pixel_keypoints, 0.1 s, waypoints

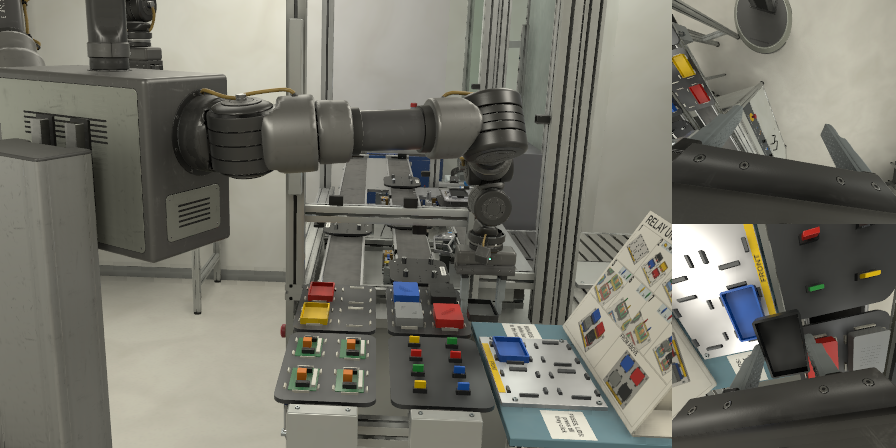R 286 163 1396, -2 97 26, -100 -4 4, 55. L -438 -270 1573, -2 96 26, -84 -16 51, 110. Base. Camera 598, 2 -96 -26

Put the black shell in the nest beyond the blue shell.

R689542482700631483666629482 L301235500 B500500501
